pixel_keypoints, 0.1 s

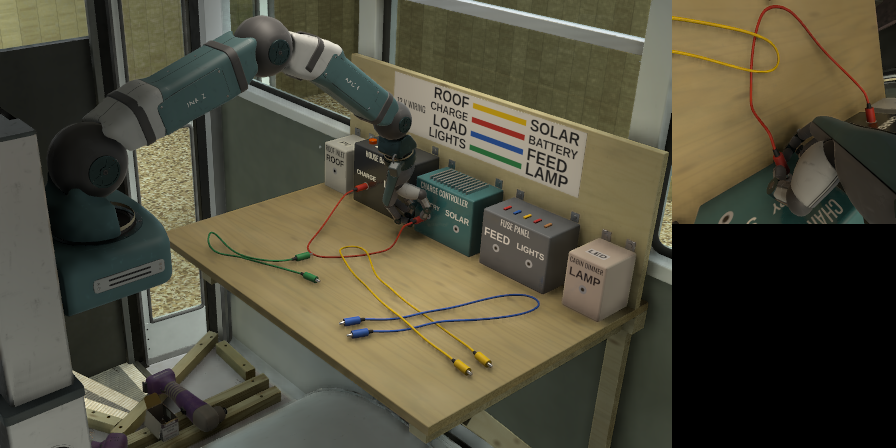R 181 -6 1764, 70 69 19, -57 38 73, 2, tips 19 33 107, 20 57 108, 6 45 62. Base. Camera 806, 1 -90 -44

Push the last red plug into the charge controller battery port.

R547433501590490502585495500t500513493i501488492m500500501 B500500500
